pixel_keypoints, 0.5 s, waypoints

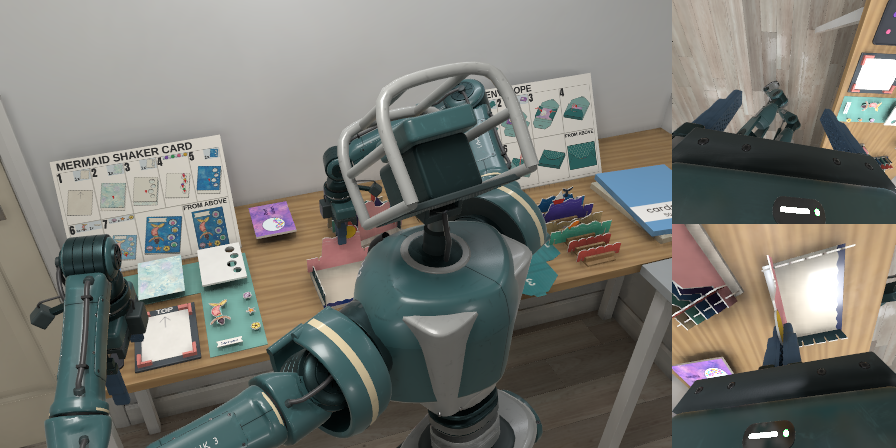R 13 34 1455, 4 80 59, 29 56 -78, 2. L -313 213 918, 4 80 60, -9 -60 80, 110. Base. Camera 1005, -4 -80 -60

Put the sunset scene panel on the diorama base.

R502464505504523503506527506 L273623500 B500500500
